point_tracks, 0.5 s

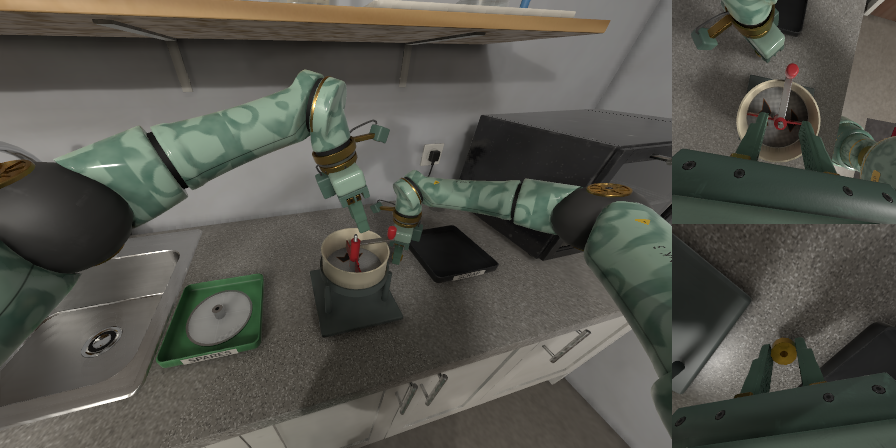R 176 91 643, -1 81 58, 39 -53 75, 29. L 45 -11 436, 33 73 60, 22 56 -80, 40. Base. Head -15 35. Camera 479, 0 -81 -58
0: (404.2, 220.4, 0.573)
1: (394.9, 260.3, 0.624)
2: (398.0, 249.5, 0.661)
10: (338.0, 162.7, 0.365)
11: (362.9, 226.4, 0.412)
12: (353.7, 209.7, 0.461)
base: (0.000, 0.000, 0.000)
head: (-0.254, 0.619)

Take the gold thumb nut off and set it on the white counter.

0: (402.7, 226.0, 0.583)
1: (394.6, 261.6, 0.645)
2: (395.9, 257.1, 0.660)
10: (338.2, 162.5, 0.364)
11: (362.9, 226.1, 0.413)
12: (353.8, 209.4, 0.461)
